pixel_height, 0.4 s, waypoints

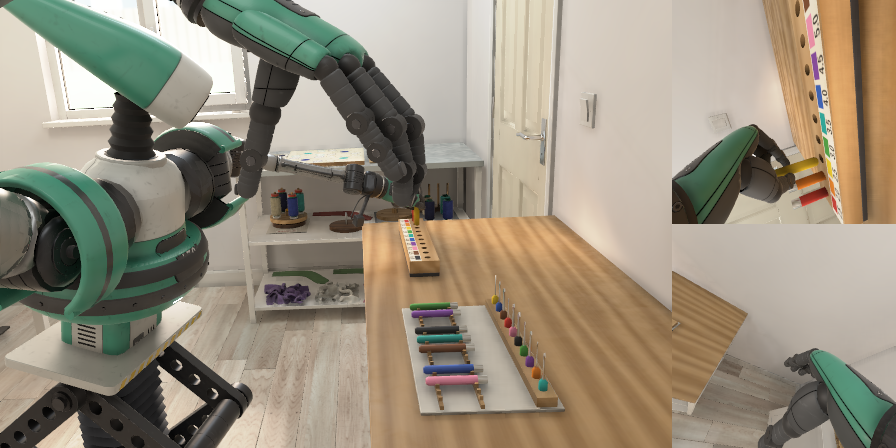R -13 88 410, 0 100 0, 97 0 -26, 96, tips 15 -12 123, 21 106 124, 4 106 125, -13 107 122, -28 104 102. L 197 419 1573, 41 49 77, -89 2 46, 2, tips 15 -35 124, 16 -59 125, 7 -45 63, -10 -43 56, -22 -41 51. Base. Camera 522, -1 28 96, 100 5 0

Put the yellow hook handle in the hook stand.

R322181434500500500500 L415213084500500499498t500492498i501508498m500501501r500501500l501501501 B500500500
